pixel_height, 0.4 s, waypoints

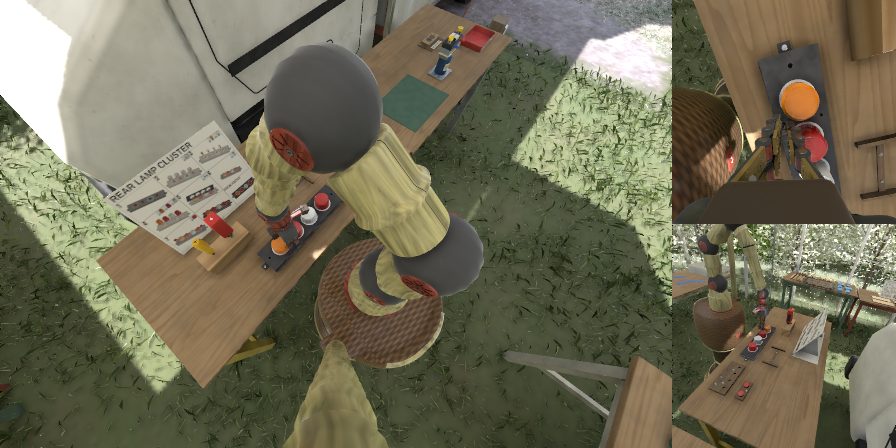R -159 820 280, 1 100 0, -62 0 79, 8. Base. Camera 897, 0 92 39, 100 0 0

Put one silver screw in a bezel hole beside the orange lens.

R291241069500500500492 B500500500
